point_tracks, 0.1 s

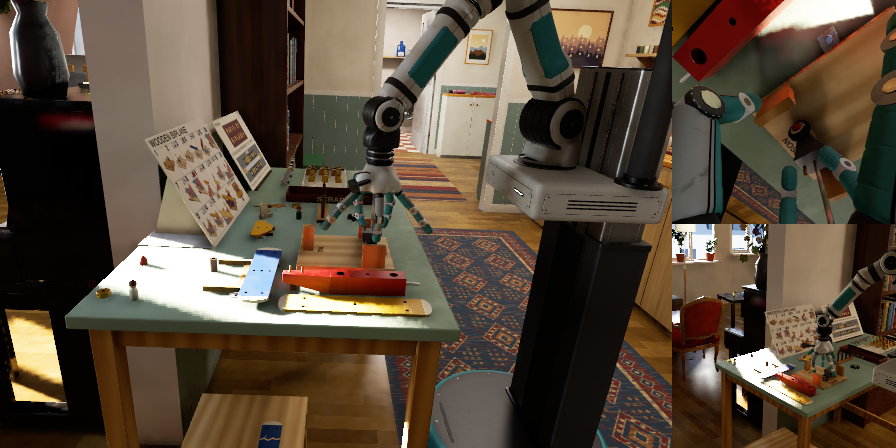R 88 9 1040, -4 94 34, 0 -34 94, 80, tips 0 -48 147, 113 -37 129, 24 42 147, -23 42 147, -112 -36 129. Base. Camera 455, 4 -94 -34
0: (377.7, 175.4, 0.999)
1: (375.8, 235.2, 0.993)
2: (372.4, 219.8, 1.087)
3: (0.000, -0.048, 0.147)
4: (0.113, -0.037, 0.129)
5: (0.024, 0.042, 0.147)
6: (-0.023, 0.042, 0.147)
7: (-0.112, -0.036, 0.129)
base: (0.000, 0.000, 0.000)

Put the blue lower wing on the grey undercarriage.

0: (377.6, 175.7, 0.999)
1: (375.8, 235.5, 0.993)
2: (372.4, 220.0, 1.087)
3: (0.000, -0.048, 0.146)
5: (0.028, 0.039, 0.147)
6: (-0.027, 0.040, 0.147)
7: (-0.113, -0.036, 0.129)
